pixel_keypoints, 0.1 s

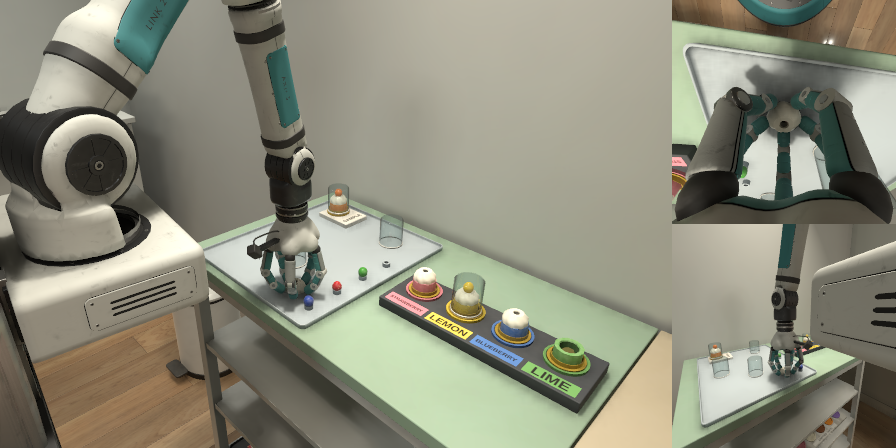R -81 119 1003, 0 89 45, 5 -45 89, 39, tips 0 -27 147, 26 -8 147, 16 22 147, -17 23 147, -26 -8 147. Base. Camera 581, 0 -89 -45

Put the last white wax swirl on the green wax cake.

R456502495457592502460573489t500508497i493503497m494491496r506492496l508503497
